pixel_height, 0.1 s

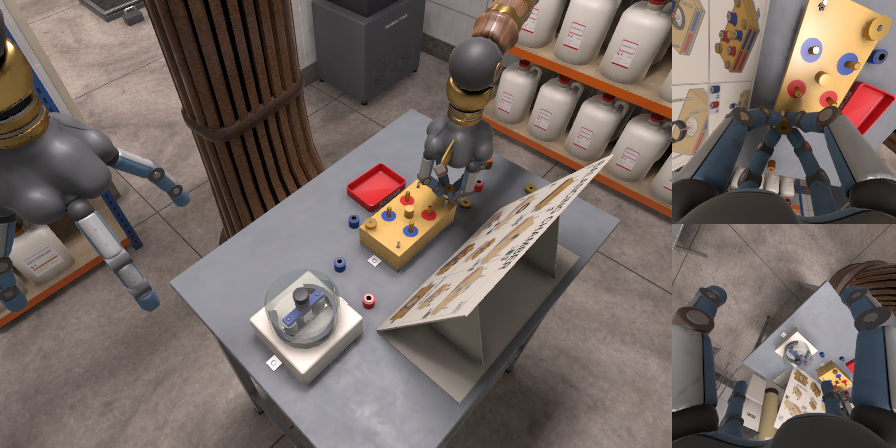R -309 444 339, 0 100 0, 72 0 69, 195, tips 0 -110 179, 109 0 179, 0 109 179, -109 0 179. L 201 700 657, 0 100 0, -95 0 -30, 19, tips 0 19 178, 20 0 179, 0 -19 179, -19 0 179. Base. Camera 816, -4 78 63, 100 5 0

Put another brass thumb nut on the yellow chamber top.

R102243372t500500500i500500500m500500500 L448187113500500500485t500493497i489500494m500511494r511500495 B500500500
